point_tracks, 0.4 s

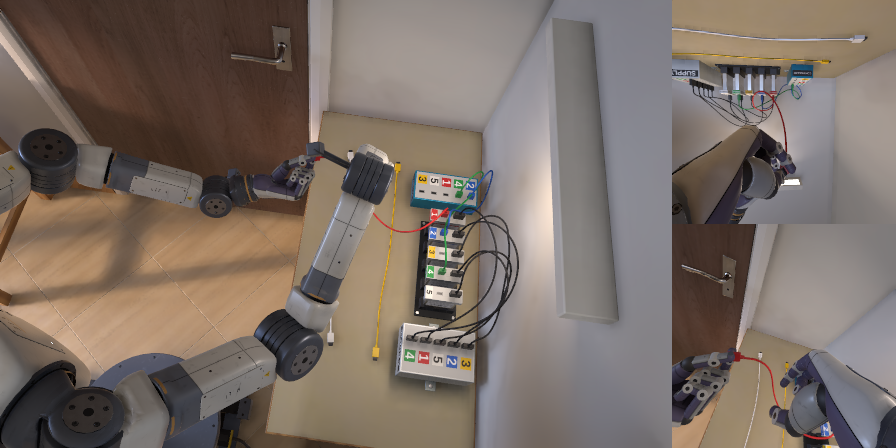R 36 -91 1056, -23 38 90, 41 -80 44, 17, tips 15 25 124, 15 69 125, 6 44 74, -10 40 66, -21 39 60. L -53 -146 1093, 65 -70 -29, -75 -54 -38, 0, tips 5 -48 120, 23 -47 123, 7 -45 62, -10 -43 56, -22 -42 51. Base. Camera 2000, 4 -40 -91
0: (369.4, 149.5, 0.948)
1: (348.8, 185.6, 1.048)
2: (355.8, 172.1, 1.064)
3: (0.015, 0.025, 0.124)
4: (0.015, 0.069, 0.125)
5: (0.006, 0.044, 0.074)
6: (-0.010, 0.040, 0.066)
7: (-0.021, 0.039, 0.060)
10: (275.4, 195.2, 1.128)
11: (306.5, 152.2, 1.090)
12: (313.7, 157.7, 1.097)
13: (0.005, -0.048, 0.120)
14: (0.023, -0.047, 0.123)
15: (0.007, -0.045, 0.062)
16: (-0.010, -0.043, 0.056)
17: (-0.022, -0.042, 0.051)
base: (0.000, 0.000, 0.000)

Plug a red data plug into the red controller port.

0: (358.6, 153.2, 0.929)
1: (319.5, 185.2, 1.010)
2: (325.3, 171.9, 1.030)
3: (0.015, 0.024, 0.124)
5: (0.006, 0.043, 0.073)
10: (266.9, 211.2, 1.149)
11: (291.8, 178.4, 1.070)
12: (299.7, 183.2, 1.078)
13: (0.017, -0.057, 0.116)
14: (0.019, -0.036, 0.117)
17: (-0.021, -0.042, 0.051)
